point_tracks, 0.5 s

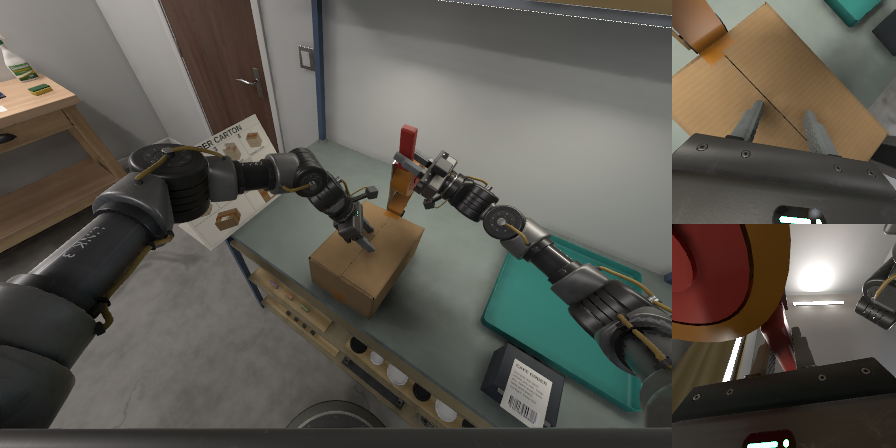R 163 -174 635, -80 -59 12, -59 73 -34, 23. L 94 40 720, 57 55 61, -4 76 -65, 56. Base. Head 0 49. Camera 1572, 0 -65 -76
0: (442.8, 180.0, 0.620)
1: (405.7, 146.6, 0.642)
2: (397.0, 157.7, 0.627)
10: (344.9, 212.7, 0.648)
11: (369.1, 248.7, 0.696)
12: (368.0, 227.0, 0.745)
base: (0.000, 0.000, 0.000)
head: (-0.001, 0.861)

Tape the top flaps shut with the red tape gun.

0: (431.7, 194.7, 0.595)
1: (389.5, 164.2, 0.608)
2: (385.1, 170.9, 0.605)
10: (344.4, 209.3, 0.647)
11: (366.8, 248.4, 0.691)
12: (367.5, 224.5, 0.746)
